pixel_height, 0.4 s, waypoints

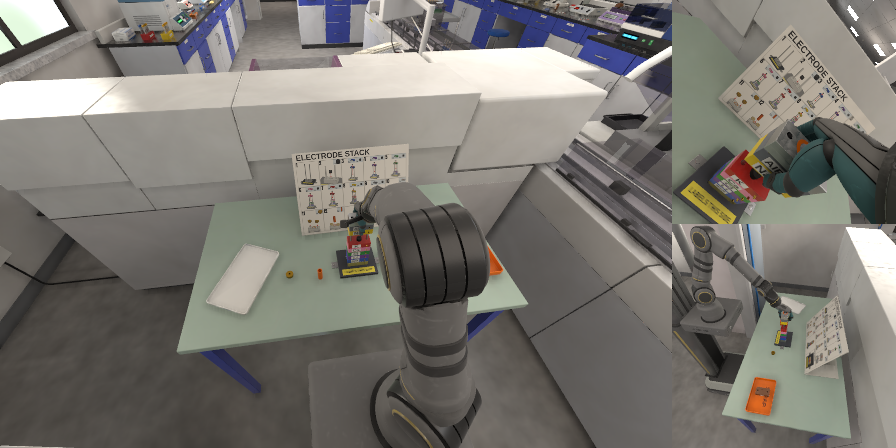R 71 571 504, 0 100 -1, -12 1 99, 30, tips 12 17 105, 20 60 105, 6 60 105. Base. Head -8 48. Camera 762, 0 74 67, 100 0 0

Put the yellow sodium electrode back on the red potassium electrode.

R359228180500500500485t503533488i498483495m499483494 B500500500
